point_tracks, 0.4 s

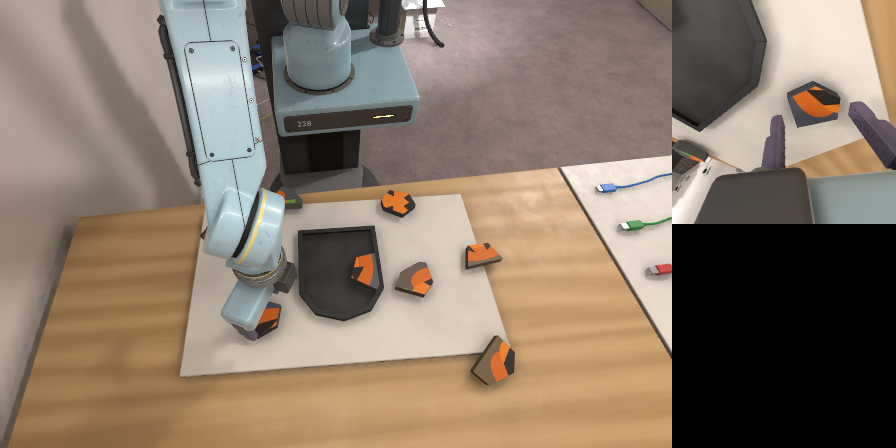R -99 102 551, 1 53 85, -35 79 -50, 65. Base. Camera 575, -1 -54 -84
0: (255.5, 253.3, 0.449)
1: (282.3, 266.0, 0.572)
2: (258.1, 314.9, 0.530)
base: (0.000, 0.000, 0.000)

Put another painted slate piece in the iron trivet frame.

0: (248.3, 256.6, 0.451)
1: (274.8, 268.1, 0.574)
2: (253.7, 318.2, 0.531)
